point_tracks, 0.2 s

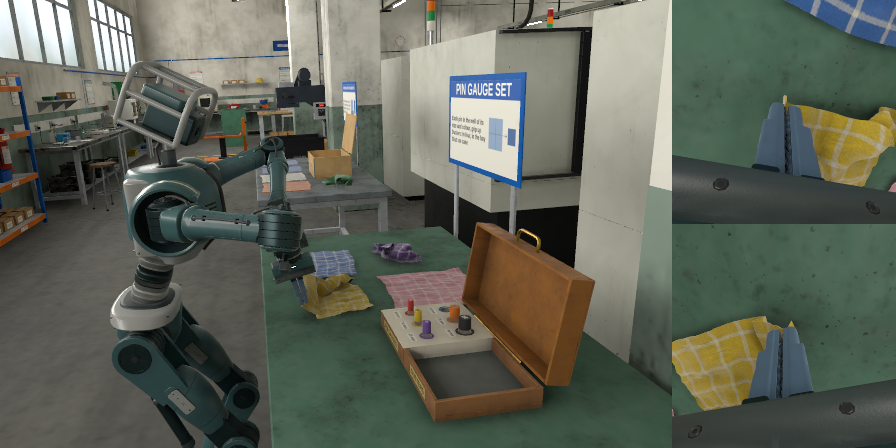R -91 206 1449, 25 92 30, -95 29 -9, 1. L -121 147 1677, 27 92 29, 95 -30 7, 2. Base. Camera 634, -5 -96 -26
0: (289.7, 258.6, 1.413)
1: (305.6, 296.7, 1.450)
2: (298.2, 299.0, 1.448)
10: (285.9, 234.7, 1.642)
11: (300.3, 268.0, 1.678)
12: (293.6, 270.1, 1.676)
base: (0.000, 0.000, 0.000)

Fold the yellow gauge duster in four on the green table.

0: (282.9, 264.7, 1.415)
1: (299.8, 302.5, 1.450)
2: (292.8, 304.9, 1.449)
10: (280.0, 240.0, 1.644)
11: (295.1, 272.9, 1.680)
12: (289.0, 275.0, 1.678)
